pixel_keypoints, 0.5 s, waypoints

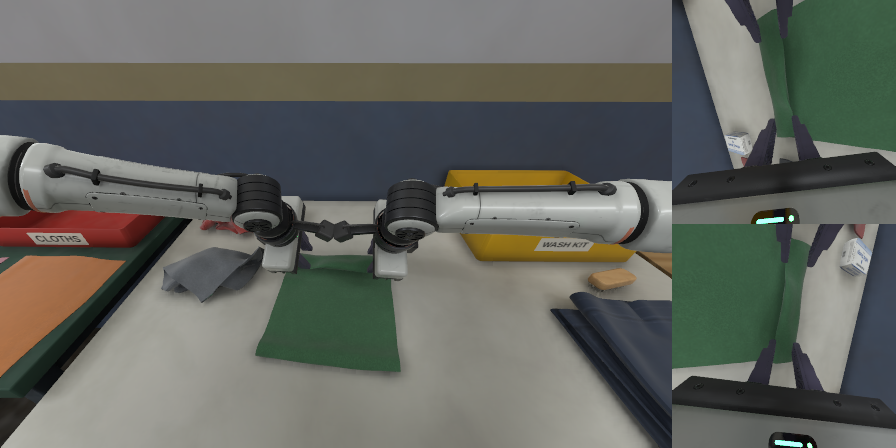R 83 80 556, -4 38 92, 7 -92 38, 30. L -69 73 567, 13 39 91, -8 92 -38, 30. Base. Head 0 36. Camera 449, 0 -81 -58

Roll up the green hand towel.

R546476622536552516535525562 L462470620468547515473521561 B500500500 E500500
